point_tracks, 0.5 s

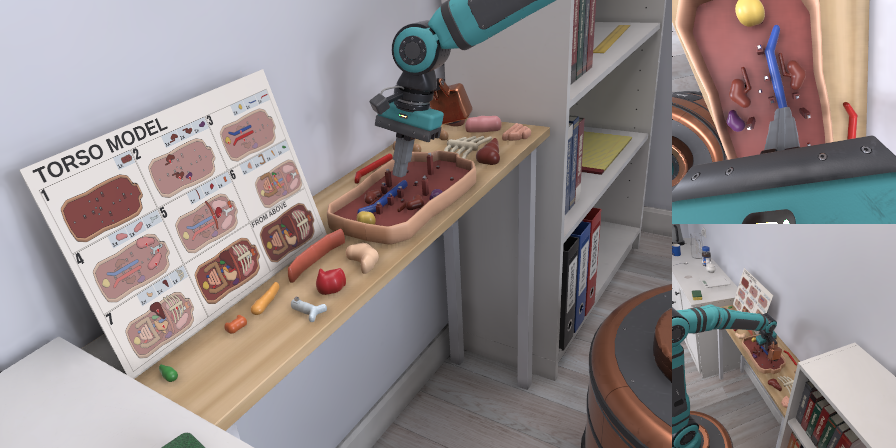R 119 -101 1185, -12 89 44, -81 -34 47, 0. Camera 1292, -13 -87 -47
0: (410.3, 105.4, 1.133)
1: (403.8, 169.9, 1.181)
2: (394.5, 166.7, 1.190)

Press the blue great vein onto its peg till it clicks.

0: (381.8, 118.8, 1.115)
1: (391.5, 181.9, 1.166)
2: (382.1, 180.2, 1.177)
